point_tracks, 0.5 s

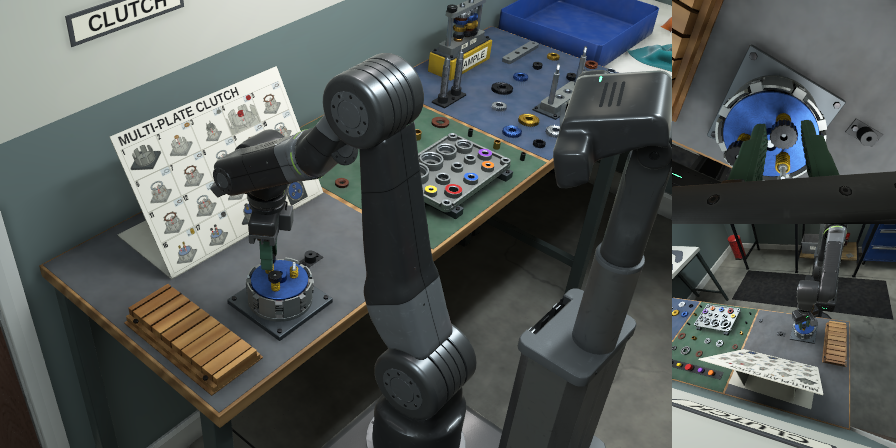R -125 61 1505, -2 79 62, 13 -61 78, 31. Base. Camera 1945, 2 -79 -62
0: (266.1, 204.0, 1.431)
1: (265.5, 264.3, 1.485)
2: (270.6, 246.9, 1.525)
base: (0.000, 0.000, 0.000)

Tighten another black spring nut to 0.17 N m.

0: (266.2, 203.9, 1.431)
1: (279.4, 260.0, 1.495)
2: (256.5, 250.9, 1.514)
